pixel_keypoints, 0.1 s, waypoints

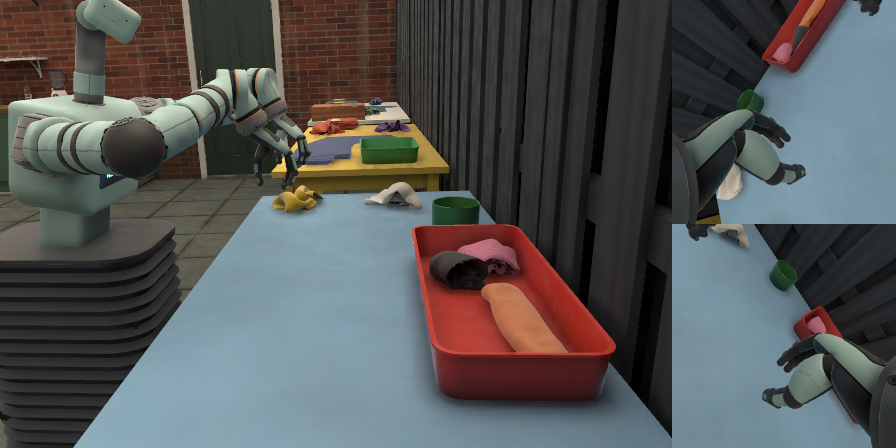R -132 -88 1120, -13 96 26, 98 9 18, 36, tips 13 15 105, 18 63 106, 3 64 106. L -118 -156 1349, -13 94 33, -96 -20 21, 36, tips 13 -15 104, 18 -63 105, 3 -64 105. Base. Camera 425, -4 -96 -29

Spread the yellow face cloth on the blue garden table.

R440350496420434497450438498t500501500i500500500m500500500 L456334498440402498464409497t500500500i500499500m500500500 B490593497
